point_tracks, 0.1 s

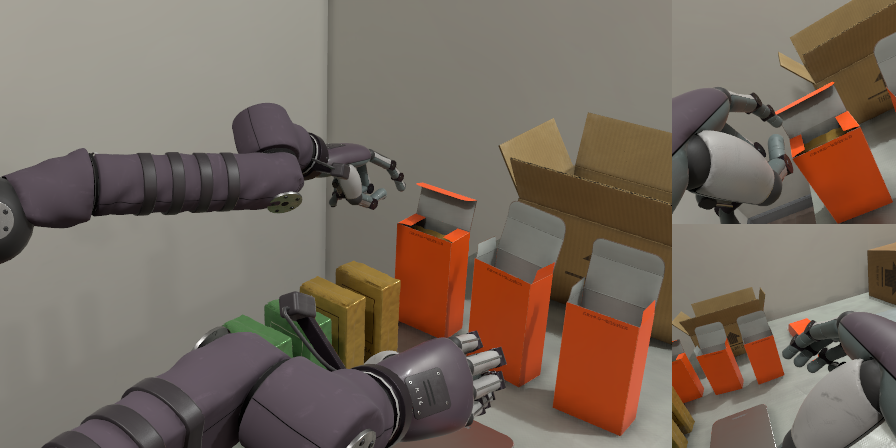R 59 140 906, -11 19 98, 95 -27 16, 114, tips 15 -24 137, 21 109 141, 4 109 141, -13 110 136, -28 111 118. L 50 -11 1445, 32 76 57, -55 64 -54, 0, tips 24 -74 113, 22 -119 138, 5 -31 68, -9 -29 62, -18 -15 90. Camera 841, 1 -90 -44
0: (424.3, 367.7, 0.789)
1: (330.2, 395.6, 0.895)
2: (465.9, 352.3, 0.917)
3: (0.015, -0.024, 0.137)
4: (0.021, 0.109, 0.141)
5: (0.004, 0.109, 0.141)
6: (-0.013, 0.110, 0.136)
7: (-0.028, 0.111, 0.118)
10: (343.3, 151.1, 1.377)
11: (365.4, 220.1, 1.440)
12: (372.5, 211.5, 1.451)
13: (0.024, -0.074, 0.113)
14: (0.022, -0.119, 0.138)
15: (0.005, -0.031, 0.068)
16: (-0.009, -0.029, 0.062)
17: (-0.018, -0.015, 0.090)

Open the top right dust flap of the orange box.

0: (424.2, 367.8, 0.789)
1: (330.2, 395.8, 0.895)
2: (465.9, 352.4, 0.916)
10: (355.6, 162.2, 1.386)
11: (379.4, 231.3, 1.445)
12: (386.1, 222.7, 1.456)
13: (0.023, -0.074, 0.113)
15: (0.005, -0.030, 0.068)
16: (-0.009, -0.029, 0.061)
17: (-0.018, -0.015, 0.087)
